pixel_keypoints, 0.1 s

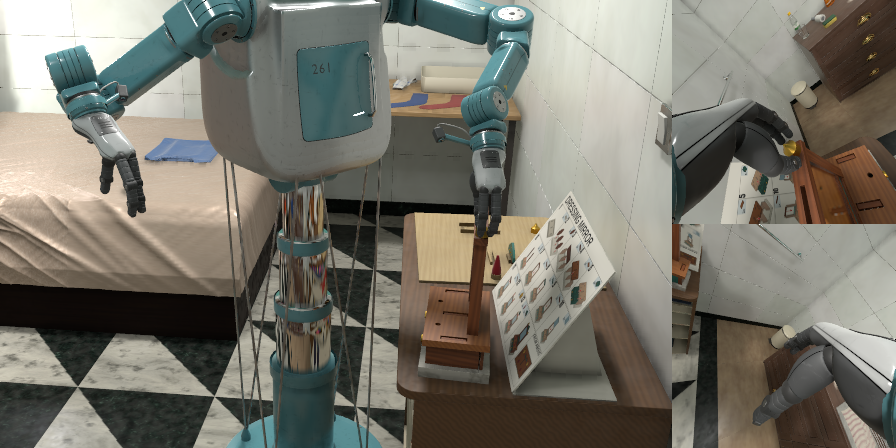R -354 -45 1263, -1 92 38, 65 30 -70, 96, tips 15 -12 123, 21 106 124, 4 106 125. L 268 2 1402, -1 94 35, -7 -35 93, 30, tips 15 -24 125, 24 -69 125, 6 -70 126. Base. Camera 832, 1 -93 -38

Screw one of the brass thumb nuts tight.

R279352500t500500500i500500500 L649406499636493500653507499t499499500i500500500m500500500 B500500500
